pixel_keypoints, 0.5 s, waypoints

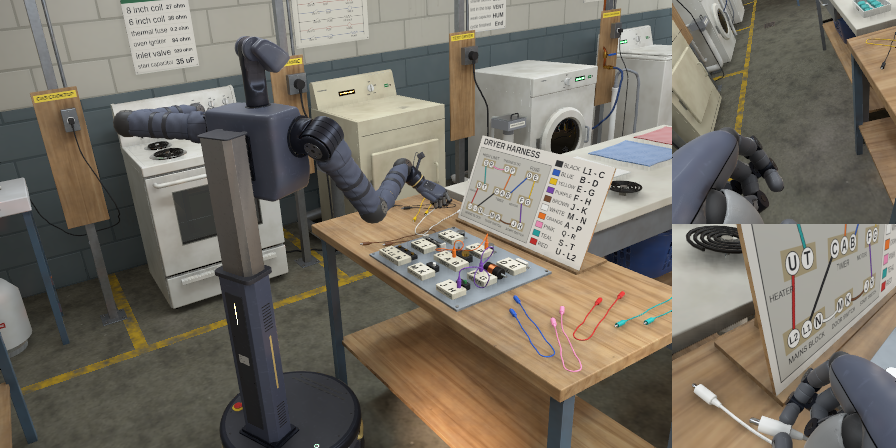R 403 -69 2226, 34 67 66, 79 17 -59, 0, tips 17 35 106, 19 56 108, 7 45 63, -10 42 56, -22 42 51. L -398 -284 2340, 31 94 12, -73 32 -61, 13, tips 17 -27 106, 18 -67 108, 6 -44 74, -10 -40 66, -21 -39 60. Base. Camera 865, -8 -92 -38

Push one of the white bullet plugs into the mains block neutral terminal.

R589410430589456419592456423t503523485i505479484m500500500r499500500l501500500 L391350500t500500500i500500500m500500500r500500499l501500500
